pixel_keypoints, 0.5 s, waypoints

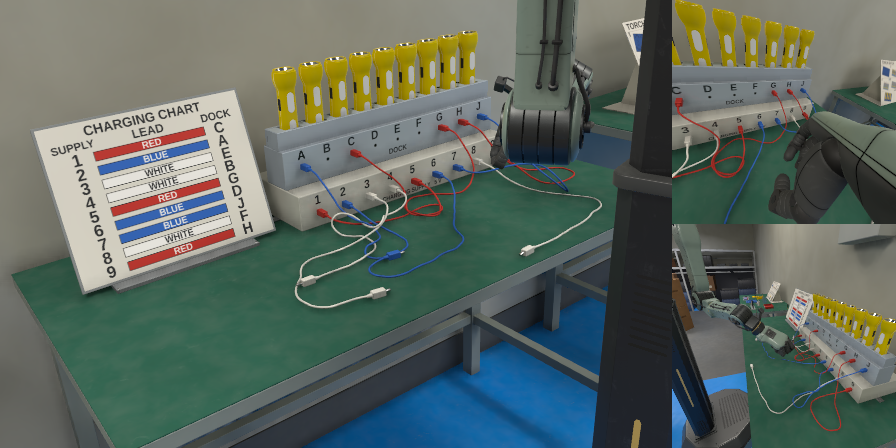R 323 -125 1414, -36 81 45, 19 -41 89, 12, tips 22 34 128, 23 78 130, 8 52 89, -13 48 80. Base. Camera 599, -7 -91 -40

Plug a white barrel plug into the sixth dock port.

R713365452693457434683449435i500500500m500500500r500500500 B500500500
